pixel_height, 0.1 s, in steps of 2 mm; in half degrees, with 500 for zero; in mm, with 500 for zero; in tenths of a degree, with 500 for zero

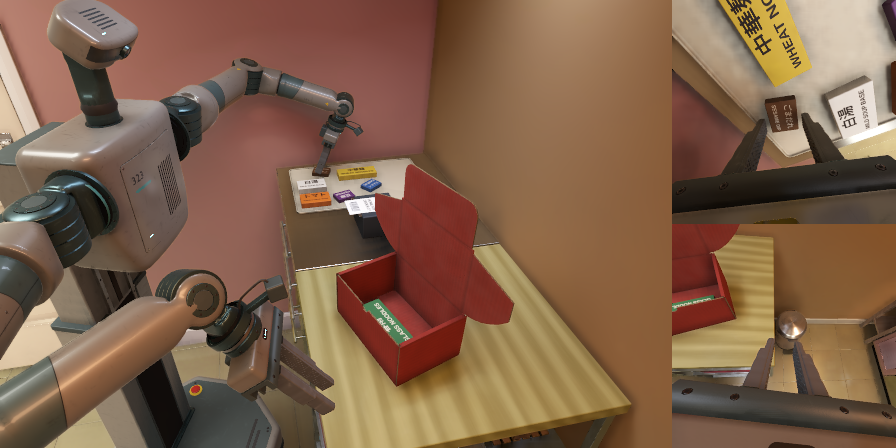R -30 593 419, 61 79 2, 4 0 -100, 30. L -72 782 1538, -34 94 6, -18 0 -98, 58. Base. Camera 1745, -1 56 83, 100 2 0

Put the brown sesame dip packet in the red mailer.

R322392576 L320167478500500499497 B500500500
